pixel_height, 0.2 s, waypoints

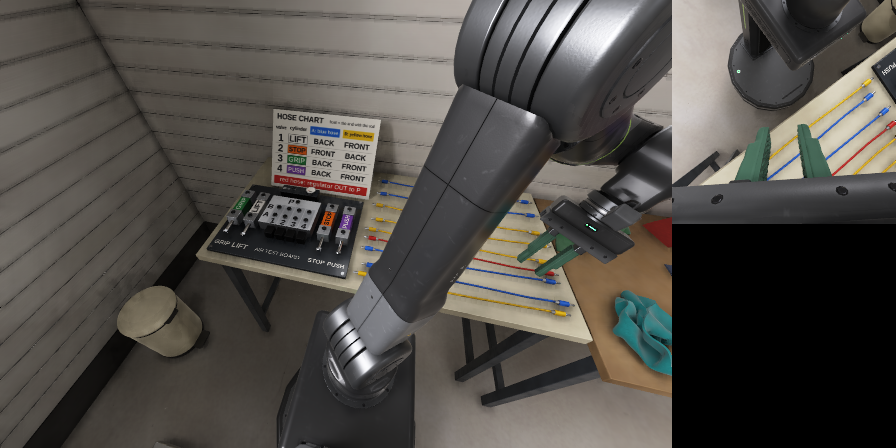R 375 405 264, -41 90 -14, -69 -21 69, 26. Base. Head 13 48. Camera 694, 0 74 67, 100 0 0

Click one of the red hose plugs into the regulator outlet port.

R508246289495515511500 B500500500
